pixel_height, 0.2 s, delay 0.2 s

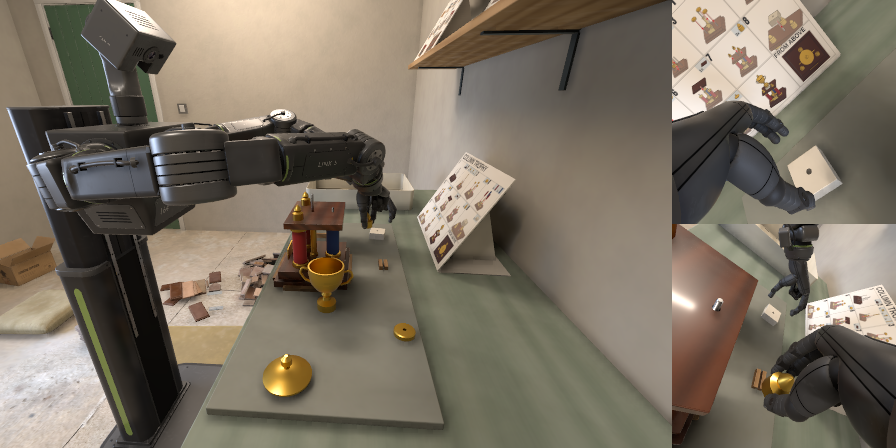R 73 265 676, 1 100 1, 38 -1 93, 18, tips 12 22 105, 20 52 106, 4 53 105, -8 34 48, -18 34 43. L 139 358 940, -2 100 -8, -97 0 23, 63, tips 12 -1 105, 20 -77 105, 5 -77 106, -8 -34 56, -18 -33 50. Base. Camera 440, 0 37 93, 100 0 0

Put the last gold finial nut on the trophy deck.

R334195222500464501485t502518495i498490497m500492497r499501499l500500500 L378217082500500500499t500500500i500500500m500501500r500500499l501500500 B500500500
